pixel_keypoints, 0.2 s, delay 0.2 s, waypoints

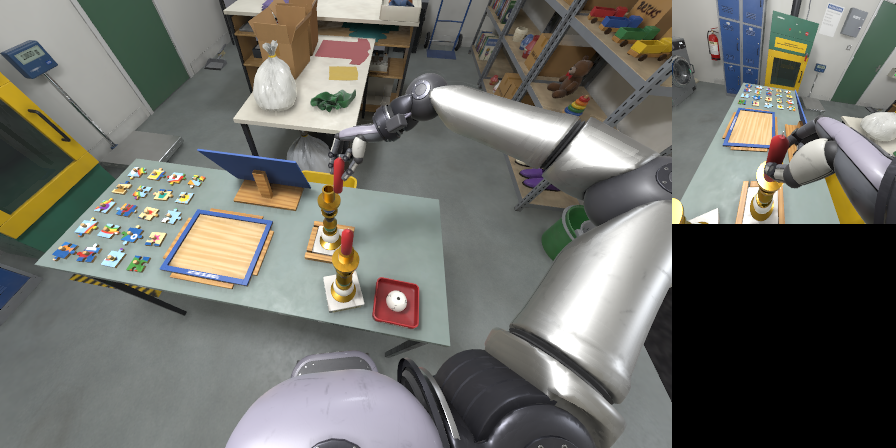R 6 -109 485, -34 84 43, -80 -50 34, 9, tips 13 23 104, 13 52 106, 5 37 55, -8 35 49. Base. Head -5 57. Camera 680, 0 -55 -83

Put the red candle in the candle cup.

R513327520495418521488412515t501508498i501493498m500500500r500500500 B501500501 E501499
